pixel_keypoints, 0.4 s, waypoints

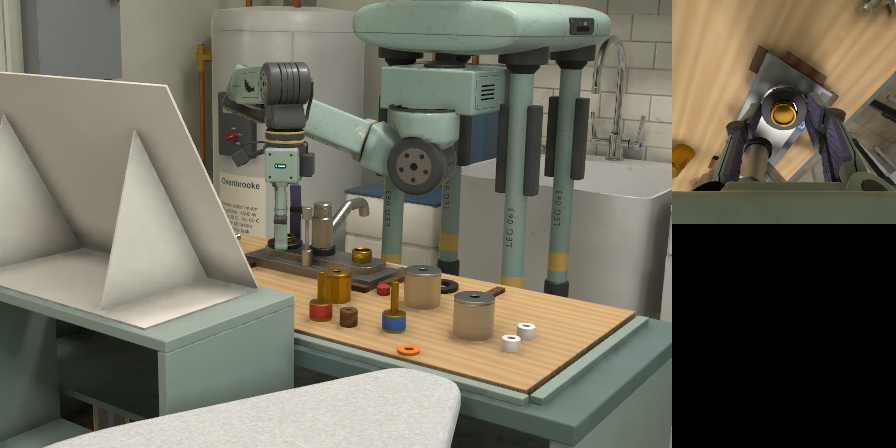R -84 18 1528, -1 98 22, 11 -21 97, 56. Camera 412, 2 -98 -22

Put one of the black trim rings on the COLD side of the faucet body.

R448408500443525497452507503
